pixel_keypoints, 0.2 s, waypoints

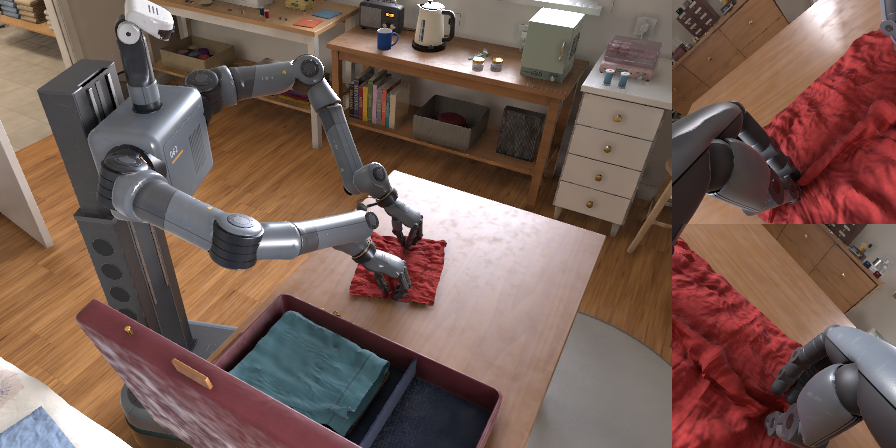R 146 166 1461, 11 79 60, 98 1 -20, 15, tips 16 31 124, 25 64 125, 6 61 125, -14 62 121. L 202 56 1600, 9 80 59, -91 -17 37, 0, tips 16 -38 125, 24 -51 125, 6 -50 125, -13 -47 121. Base. Camera 1054, -2 -79 -62

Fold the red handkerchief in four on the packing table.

R553543501551595500561596501t501505500i500495500m500495500r500494500 L569478501565527502575530500t503476491i499514495m500505497r500500500 B500500500
